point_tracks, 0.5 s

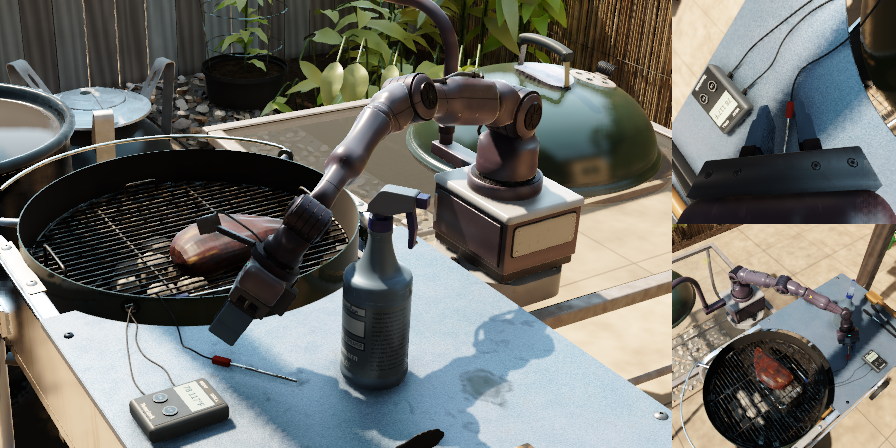R -142 134 1423, -59 77 24, 6 -26 96, 27. Camera 1641, 2 -90 -44
0: (279.1, 254.9, 1.394)
1: (223.8, 331.2, 1.400)
2: (229.2, 318.7, 1.445)

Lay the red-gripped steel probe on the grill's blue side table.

0: (295.2, 195.3, 1.393)
1: (237.4, 277.1, 1.378)
2: (246.9, 256.8, 1.465)
